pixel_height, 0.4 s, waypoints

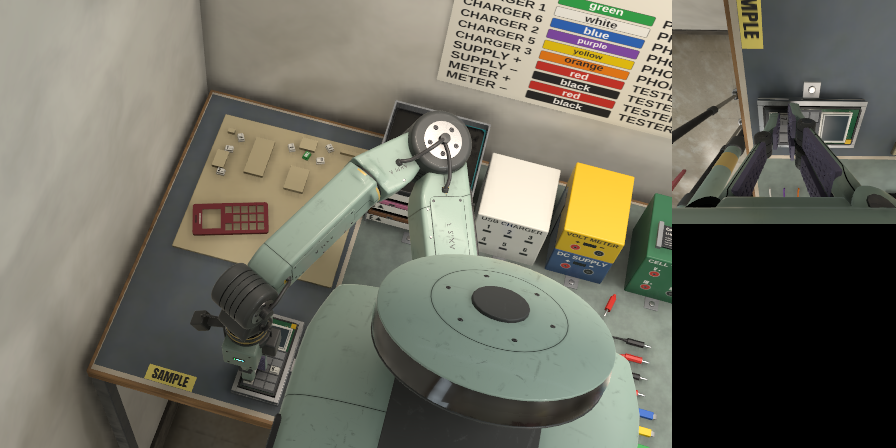R -54 1481 613, 1 100 -1, 27 0 96, 9. Base. Camera 1525, 5 86 51, 100 -5 0

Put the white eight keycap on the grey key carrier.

R250365044500500500504 B500500500
